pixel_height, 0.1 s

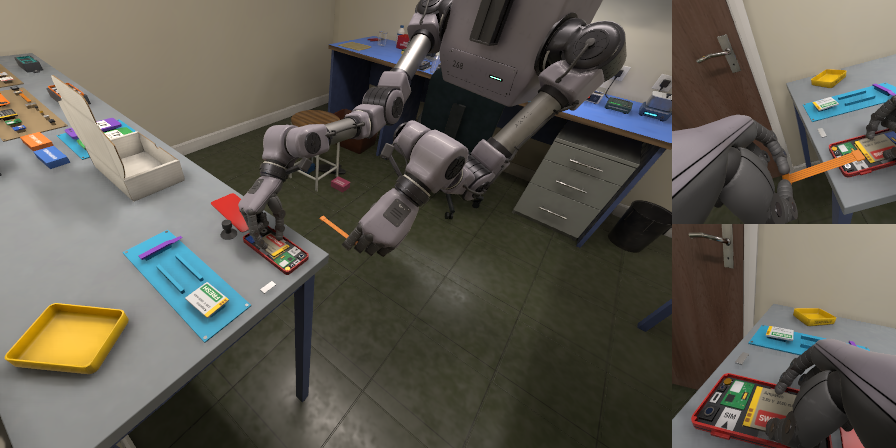R -110 500 495, 25 90 -36, -74 -6 -67, 16, tips 14 24 124, 22 68 126, 5 44 65, -12 41 56, -27 39 53. L 71 430 425, -32 93 19, 52 0 86, 1, tips 16 -35 108, 22 -56 110, 5 -46 62, -12 -43 56, -28 -41 51. Base. Camera 521, 5 67 74, 100 -8 0

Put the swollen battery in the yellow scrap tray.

R270238021497500502485t503529490i498472488m500501498r500501499l500501498 L354243091500500500499t502494497i500505497m500500500r500500500l500500500 B500500500
